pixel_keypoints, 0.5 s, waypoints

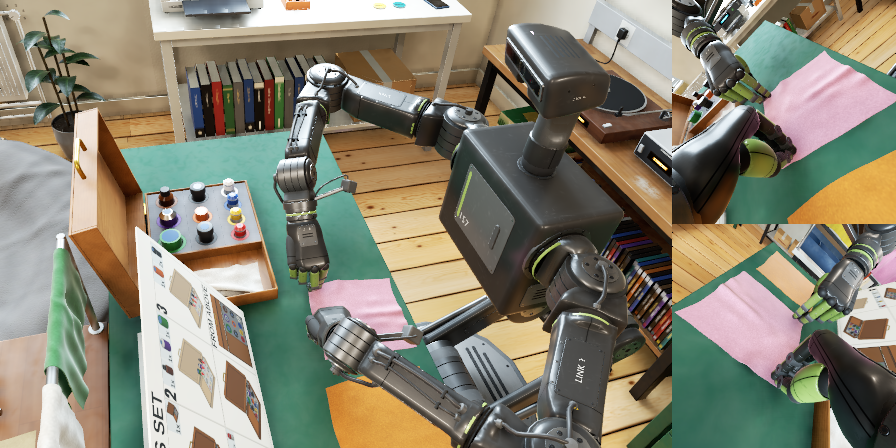R -43 120 1088, -5 76 65, 26 64 -72, 0, tips 15 45 123, 23 48 125, 6 46 124, -10 43 56, -22 42 51. L 0 227 981, -9 68 73, 20 73 -65, 0, tips 15 -47 123, 23 -51 125, 6 -47 124, -10 -43 56, -22 -42 51. Base. Camera 1635, 8 -72 -69

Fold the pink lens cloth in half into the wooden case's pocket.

R489509485486570486488581486t504526486i496485493m499488493r500500500l500500500 L514616485508680486506666486t504474486i496515493m498513492r500500500l500500500 B500501500
